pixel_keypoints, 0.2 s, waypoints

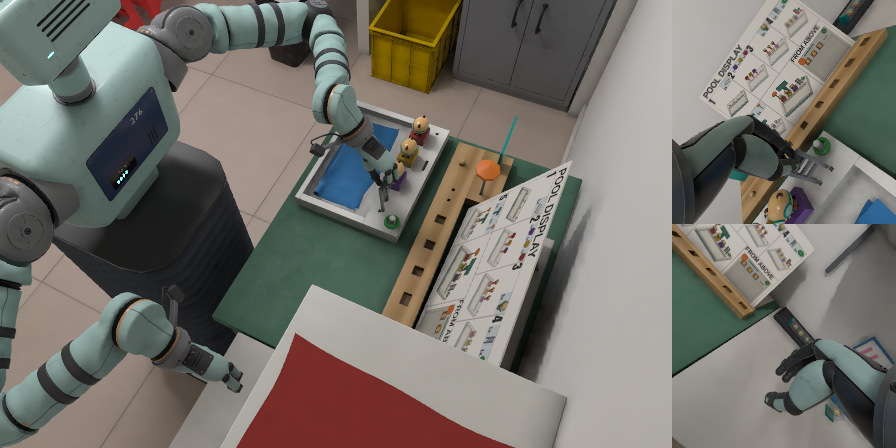R -189 256 916, 6 50 86, 90 35 -27, 24, tips 12 21 104, 18 58 105, 4 58 105. L 97 -85 1129, 15 51 85, -82 -42 40, 1, tips 14 -32 105, 17 -46 105, 4 -44 105. Base. Camera 1056, -6 -51 -86

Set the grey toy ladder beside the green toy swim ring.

R368694500376716501400735499t501499500i500500500m500500501 L540384501542436500549440502t500493497i500503499m500504498 B501499500
